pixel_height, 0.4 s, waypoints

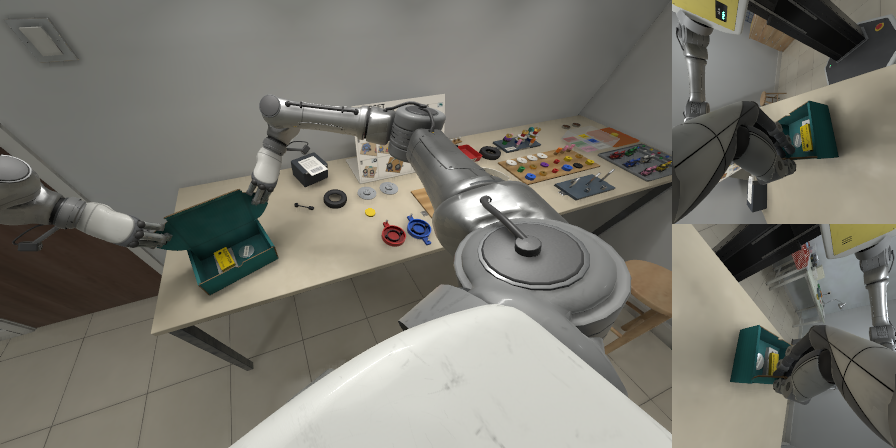R -232 469 499, -54 84 1, 2 2 -100, 0, tips 17 41 133, 25 55 134, 7 60 135, -11 43 69. L -453 468 347, 19 84 51, -93 -2 38, 8, tips 16 -34 134, 25 -57 136, 6 -59 135, -11 -43 71. Base. Camera 629, 0 76 65, 100 0 0

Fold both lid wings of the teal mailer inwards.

R258200160500539501500t501518493i498493498m499490495r500501495 L163239162501460499492t502476492i498508496m499512494r500500497 B500500500
